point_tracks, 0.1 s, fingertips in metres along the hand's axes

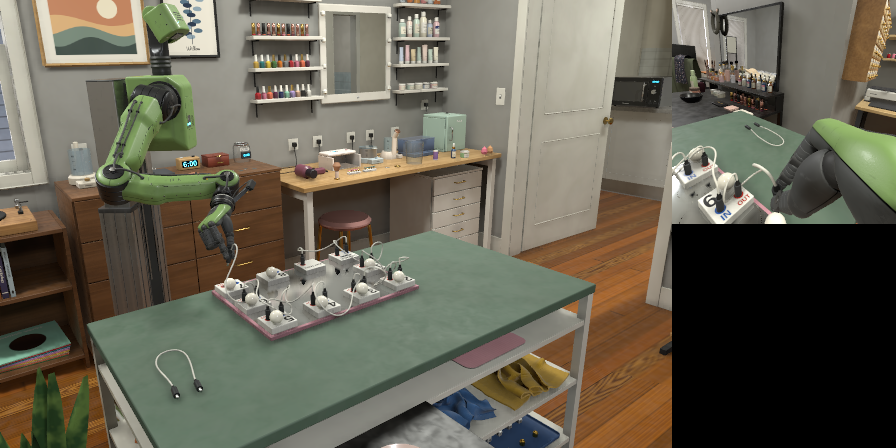R -271 74 1331, 36 92 -17, -53 6 -84, 1, tips 13 34 126, 16 55 126, 7 44 66, -10 42 59. Base. Camera 1415, -2 -96 -29
0: (210.6, 208.9, 1.350)
1: (229.2, 252.3, 1.339)
2: (223.3, 253.2, 1.322)
3 thumb: (0.013, 0.034, 0.126)
4 index: (0.016, 0.055, 0.126)
5 middle: (0.007, 0.044, 0.066)
6 ring: (-0.010, 0.042, 0.059)
base: (0.000, 0.000, 0.000)

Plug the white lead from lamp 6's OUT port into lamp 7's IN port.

0: (210.3, 211.0, 1.367)
1: (231.4, 252.5, 1.354)
2: (225.2, 254.1, 1.339)
3 thumb: (0.016, 0.047, 0.122)
4 index: (0.017, 0.048, 0.124)
6 ring: (-0.010, 0.042, 0.058)
